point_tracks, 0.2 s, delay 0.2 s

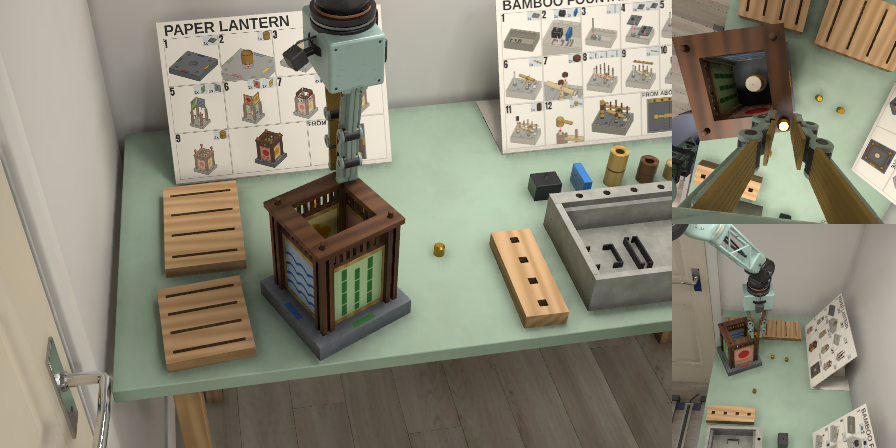R 11 -96 1310, 1 75 66, -34 -62 71, 23. Base. Camera 1019, -1 -75 -66
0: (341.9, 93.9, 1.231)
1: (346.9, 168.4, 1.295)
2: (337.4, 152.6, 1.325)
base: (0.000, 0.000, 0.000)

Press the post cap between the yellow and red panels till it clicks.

0: (341.9, 92.2, 1.229)
1: (344.3, 162.7, 1.301)
2: (339.9, 155.3, 1.315)
